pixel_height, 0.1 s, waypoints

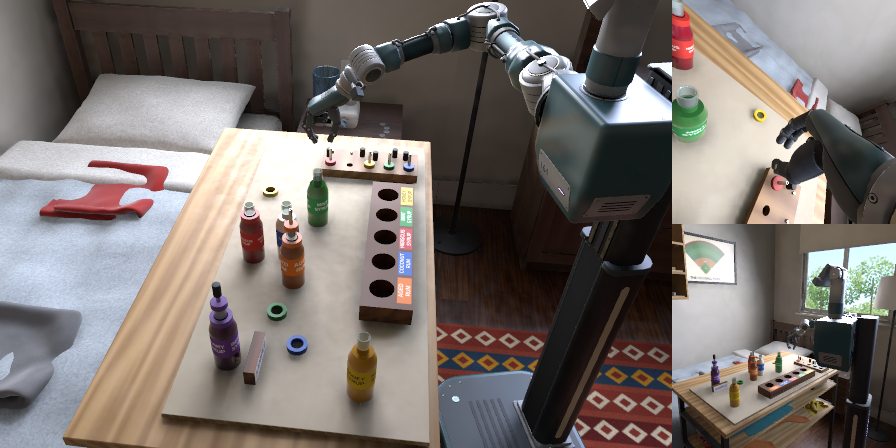R -22 767 1303, 0 100 0, -100 0 6, 23, tips 15 28 124, 24 66 125, 6 66 125, -10 40 66, -21 39 60. Base. Camera 934, 1 63 78, 100 -2 0

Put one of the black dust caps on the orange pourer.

R327131132499501501499t500500500i500500500m500500500l499500500 B500500500
